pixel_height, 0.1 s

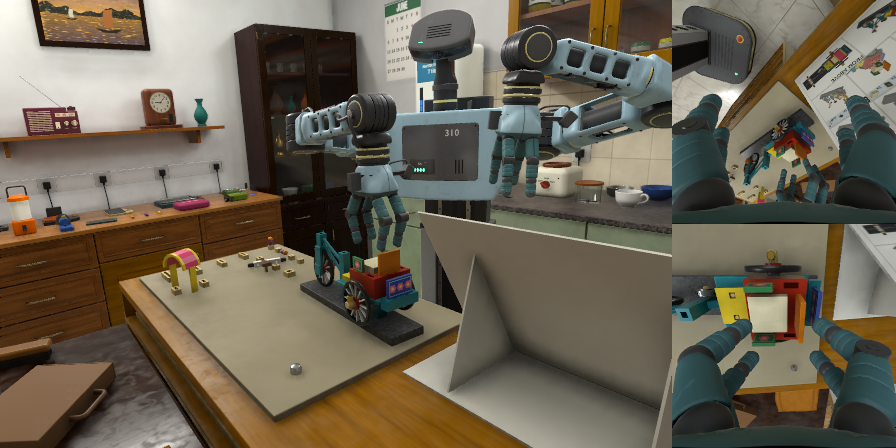R 62 210 764, 1 100 -2, 55 -2 -84, 56, tips 19 -37 132, 19 35 132, -19 35 132, -19 -35 132. L 303 124 762, -9 100 2, -18 0 -98, 112, tips 19 66 131, 19 -66 131, -19 -66 131, -19 66 131. Base. Camera 404, -1 23 97, 100 6 0

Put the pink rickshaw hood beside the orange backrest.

R344231199501493500532t500485499i500517500m500517499r500482500 L509182280500500500500t500500500i500500500m500500500r500500500 B500500500
